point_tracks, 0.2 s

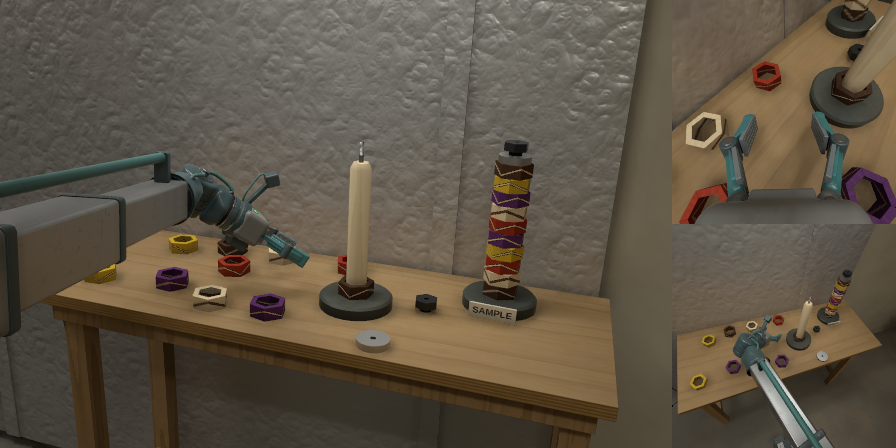R -76 52 1243, 75 48 45, 35 30 -89, 69. Camera 506, 3 -95 -31
0: (241.8, 220.2, 1.189)
1: (287.6, 243.3, 1.283)
2: (301.7, 259.4, 1.203)

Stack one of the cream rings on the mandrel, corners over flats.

0: (232.6, 206.3, 1.226)
1: (271.6, 227.7, 1.331)
2: (291.1, 241.5, 1.257)
